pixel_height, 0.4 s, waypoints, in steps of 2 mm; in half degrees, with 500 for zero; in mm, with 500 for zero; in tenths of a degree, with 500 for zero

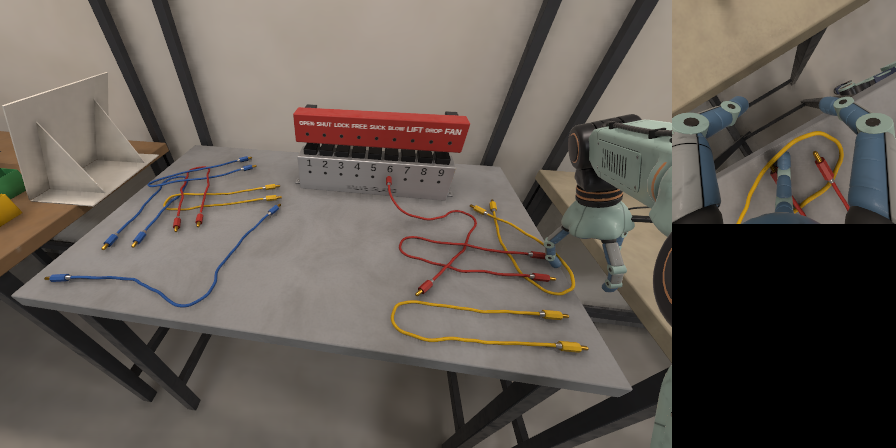R 505 420 352, 32 92 -24, -90 21 -38, 90, tips 0 -53 147, 45 26 146, -46 27 146. Base. Camera 1318, 0 66 75, 100 0 0

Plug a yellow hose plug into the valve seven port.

R584265449499499500469t500517491i485491489m514492492 B500501500
